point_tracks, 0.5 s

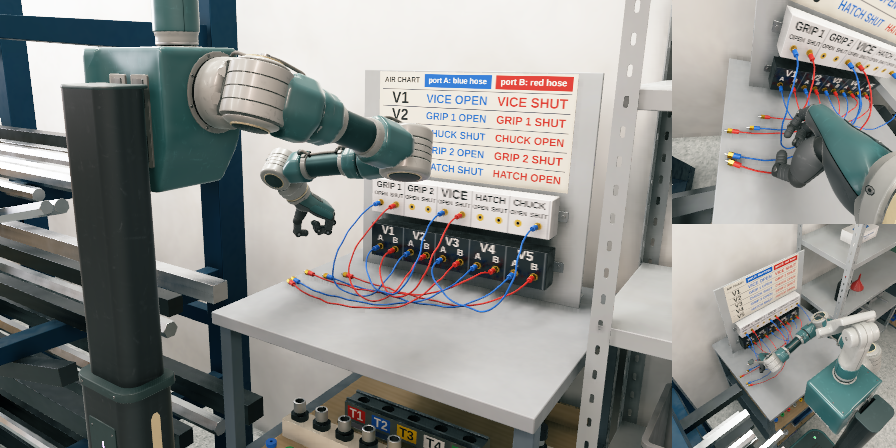R -57 31 1523, -13 86 49, 91 -9 40, 11, tips 17 28 106, 18 66 108, 6 43 74, -10 41 66, -22 39 60. Base. Camera 562, 0 -97 -26
0: (317.1, 191.9, 1.464)
1: (305.4, 236.6, 1.516)
2: (317.4, 235.3, 1.529)
3: (0.017, 0.028, 0.106)
4: (0.018, 0.066, 0.108)
5: (0.006, 0.043, 0.074)
6: (-0.010, 0.041, 0.066)
7: (-0.022, 0.039, 0.060)
base: (0.000, 0.000, 0.000)

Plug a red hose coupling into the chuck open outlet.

0: (300.6, 220.5, 1.511)
1: (289.5, 263.1, 1.562)
2: (300.9, 261.3, 1.576)
4: (0.018, 0.066, 0.107)
7: (-0.021, 0.039, 0.060)
